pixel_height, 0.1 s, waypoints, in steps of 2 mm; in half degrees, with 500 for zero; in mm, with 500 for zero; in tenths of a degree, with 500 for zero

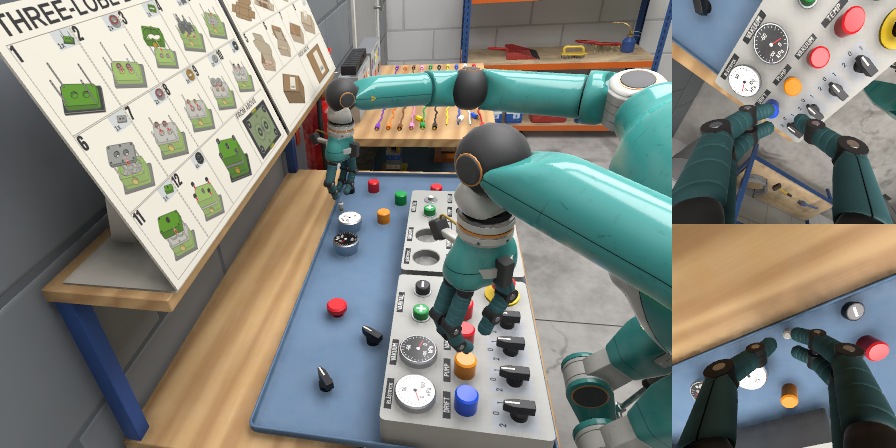R -36 553 1008, -10 99 2, 52 3 85, 15, tips 0 -17 146, 12 15 146, -12 15 146. L 136 447 429, 0 100 0, 89 0 45, 21, tips 0 20 145, 12 -18 147, -12 -19 147. Base. Camera 1435, -4 54 84, 100 8 0

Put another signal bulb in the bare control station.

R338191439499500499499t500500500i500499500m500499500 L473329494500500500499t500500500i500500500m500500500 B499500500
